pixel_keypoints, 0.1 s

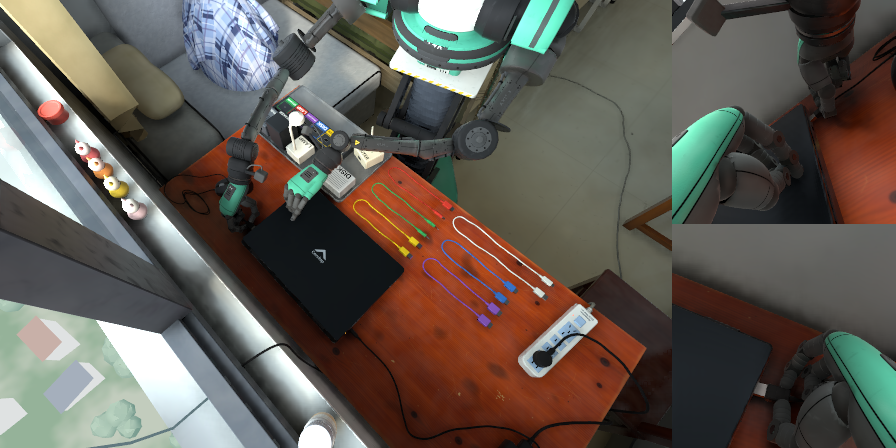R -249 4 965, 28 61 74, -72 64 -27, 4, tips 17 33 107, 20 58 109, 6 46 62, -10 43 56, -22 42 51. L -121 -52 949, -28 66 70, 65 -40 64, 0, tips 14 -52 118, 25 -45 122, 2 -49 124, -13 -51 122, -28 -89 109. Base. Camera 878, -3 -41 -91

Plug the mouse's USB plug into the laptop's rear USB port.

R390461501415498501411504503t501506497i501490494m500500500r500500500l500500500 L465427512461472515454478510t507465473i496519489m502513493r500499500l501500500 B500500500
